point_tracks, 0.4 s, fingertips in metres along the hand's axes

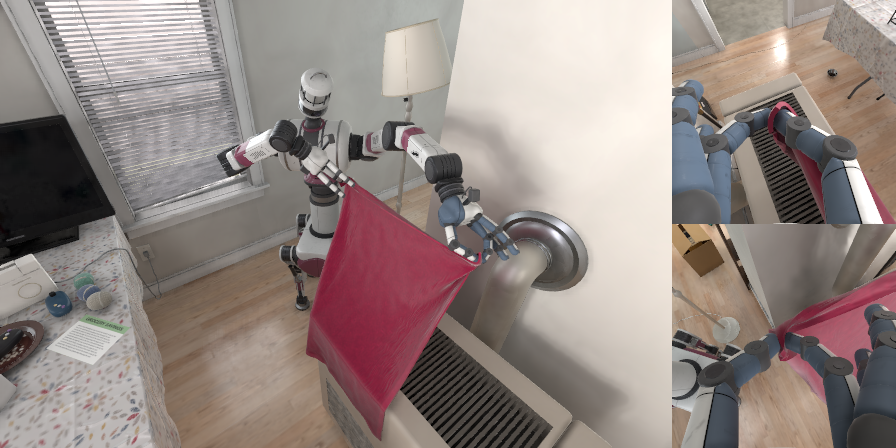R 19 -153 1031, 75 46 47, 17 56 -81, 0, tips 0 -11 144, 23 78 145, 0 5 147, -23 78 145. L 309 75 689, 18 92 -36, -98 18 -3, 0, tips 0 -1 141, 23 -78 145, 0 -16 146, -23 -78 145. Camera 1615, -3 -82 -57
0: (312.3, 156.7, 0.974)
1: (340.0, 175.7, 1.039)
2: (341.1, 178.3, 1.023)
3 thumb: (0.000, -0.011, 0.144)
4 index: (0.023, 0.078, 0.145)
5 middle: (0.000, 0.005, 0.147)
6 ring: (-0.023, 0.078, 0.145)
10: (456.3, 208.3, 0.732)
11: (469.1, 257.7, 0.689)
12: (477.8, 256.0, 0.689)
13 thumb: (0.000, -0.001, 0.141)
14 index: (0.023, -0.078, 0.145)
15 middle: (0.000, -0.016, 0.146)
16 ring: (-0.023, -0.078, 0.145)

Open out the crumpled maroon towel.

0: (322.0, 152.6, 0.985)
1: (349.3, 170.7, 1.049)
2: (350.6, 173.3, 1.033)
3 thumb: (0.000, 0.017, 0.127)
4 index: (0.023, 0.077, 0.145)
5 middle: (0.000, -0.039, 0.112)
6 ring: (-0.023, 0.077, 0.145)
10: (466.4, 199.9, 0.738)
11: (480.3, 248.7, 0.701)
12: (488.8, 246.8, 0.701)
13 thumb: (0.000, -0.022, 0.126)
15 middle: (0.000, 0.024, 0.120)
16 ring: (-0.023, -0.077, 0.146)
